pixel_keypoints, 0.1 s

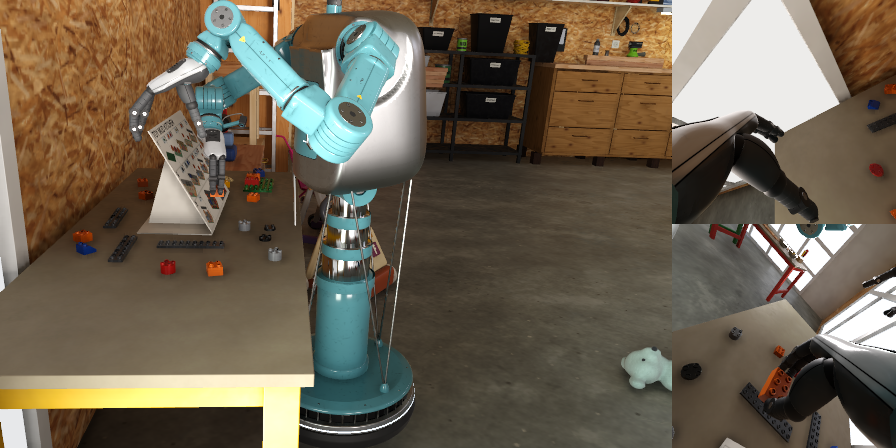R -289 -92 1401, -5 95 30, 22 30 -93, 42, tips 15 19 124, 22 75 126, 4 76 125. L -308 -170 1069, -5 95 31, 91 -8 41, 96, tips 15 12 123, 21 -106 124, 4 -106 125. Base. Camera 1223, 5 -95 -31

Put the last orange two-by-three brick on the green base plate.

R380354520380423514381429525t502524495i499484497m500491498 L332263500366361500302363500 B500500500
